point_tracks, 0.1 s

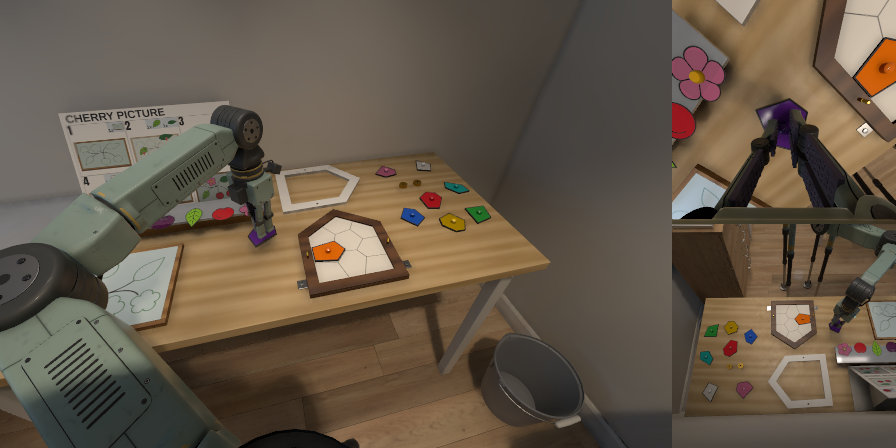R -181 6 679, 0 75 66, 82 38 -43, 14. Base. Camera 530, 0 -75 -66
0: (250.1, 183.7, 0.599)
1: (255.3, 222.8, 0.686)
2: (265.1, 228.2, 0.672)
base: (0.000, 0.000, 0.000)

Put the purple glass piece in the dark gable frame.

0: (276.8, 180.6, 0.608)
1: (280.2, 219.6, 0.695)
2: (287.1, 224.8, 0.681)
